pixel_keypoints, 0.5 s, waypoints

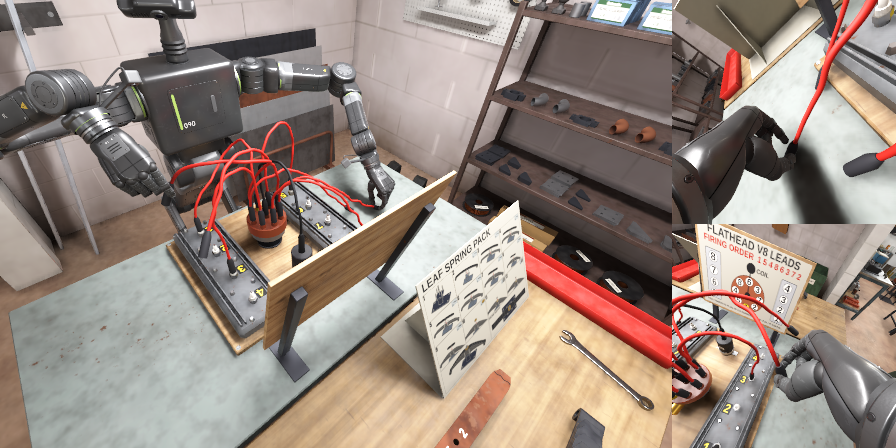R -342 -70 649, 19 53 83, 65 56 -51, 2, tips 15 35 123, 16 60 124, 7 45 63, -10 43 56, -22 42 51. L 147 -69 1142, -3 72 69, -69 -52 51, 9, tips 15 -30 123, 16 -63 124, 7 -45 62, -10 -42 56, -22 -42 51. Base. Camera 764, 5 -73 -68

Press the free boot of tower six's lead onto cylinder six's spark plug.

R306443680347474659351479667t504531484i506468484m500500500r500500500l501499500 L563426440551467443559476436t499505501i499495501m500501511r500501506l501502506 B500500500
